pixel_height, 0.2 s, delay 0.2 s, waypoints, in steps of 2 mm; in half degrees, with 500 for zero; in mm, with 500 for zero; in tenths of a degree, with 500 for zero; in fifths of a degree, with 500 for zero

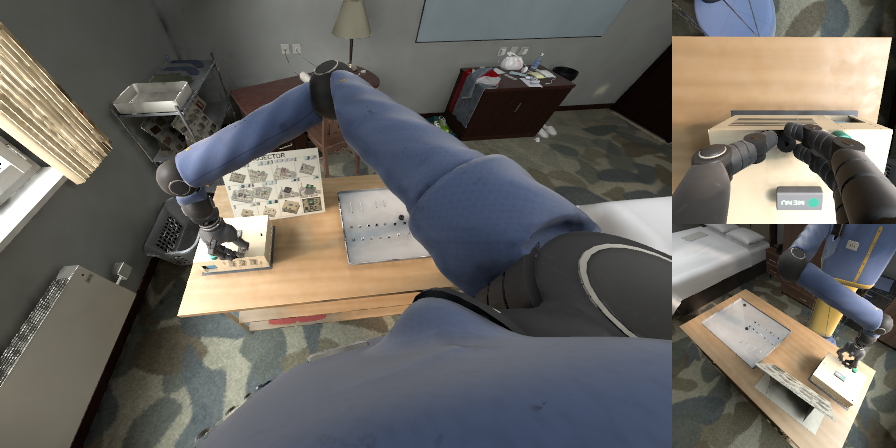R -377 725 411, 0 100 0, -100 0 -5, 13, tips 0 -20 176, 15 9 175, -15 23 178. Base. Head -26 53. Camera 1645, 0 80 60, 100 0 0

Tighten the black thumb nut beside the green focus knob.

R232251461500500500533t500487500i500525502m500511500 E501500
